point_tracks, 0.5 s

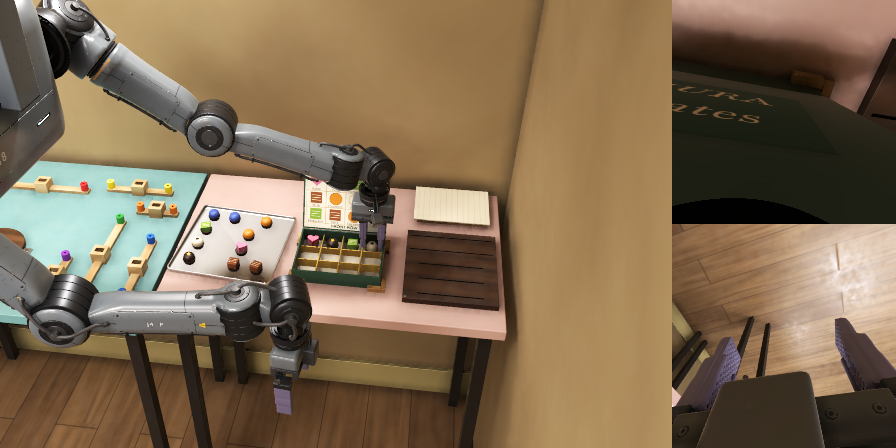R -78 290 1325, 0 78 62, -23 60 -76, 94. L 85 39 1716, 0 78 62, 99 9 -11, 30. Base. Camera 1131, 0 -78 -62
0: (289.7, 337.9, 1.251)
1: (300.5, 359.9, 1.369)
2: (283.3, 408.5, 1.282)
10: (372.8, 198.5, 1.642)
11: (381.6, 240.6, 1.713)
12: (360.6, 238.8, 1.719)
base: (0.000, 0.000, 0.000)

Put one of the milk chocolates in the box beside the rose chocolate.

0: (289.7, 337.9, 1.251)
1: (300.4, 359.9, 1.369)
2: (283.3, 408.6, 1.282)
10: (352.3, 189.2, 1.611)
11: (362.9, 233.0, 1.681)
12: (339.6, 230.1, 1.689)
